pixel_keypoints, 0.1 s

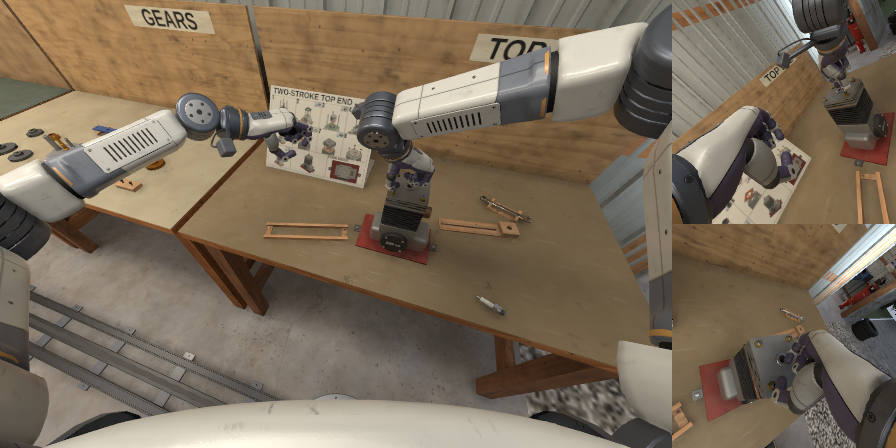R 164 -91 596, 1 64 77, 90 -33 27, 11, tips 17 29 107, 18 65 108, 6 44 74, -10 40 66, -21 39 60. L -85 -178 589, 45 38 81, -77 62 14, 10, tips 18 -29 106, 18 -65 108, 6 -44 74, -10 -40 66, -21 -39 59. Base. Head 0 50. Camera 633, 0 -64 -77

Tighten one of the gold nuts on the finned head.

R571382495557450494563444497t500500500i500500500m500500500r500500500l501500500 L431334501459398502470382500t500500500m499500500r500500500l500500500 E500500
